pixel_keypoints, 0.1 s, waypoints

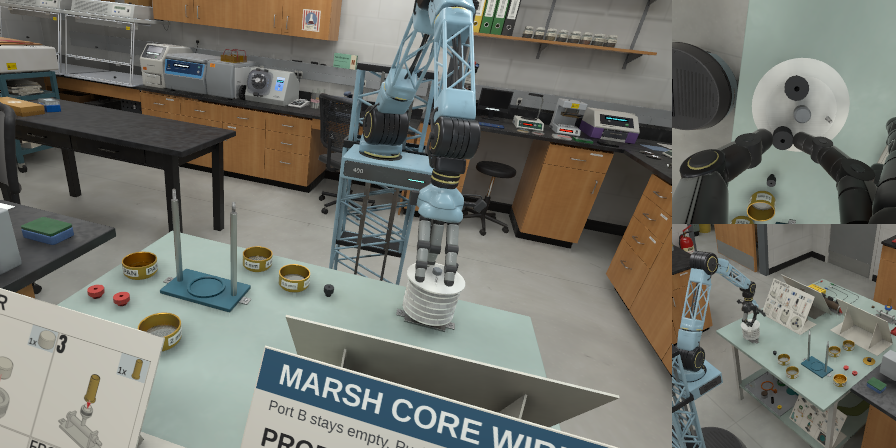R 215 72 953, -11 90 42, -8 41 -91, 23, tips 0 -25 175, 30 118 163, 0 21 177, -30 116 163. Base. Camera 619, 11 -90 -43

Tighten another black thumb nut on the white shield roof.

R600474500588539492592548508t500510497i500494504m500486495r500496503 B500500500
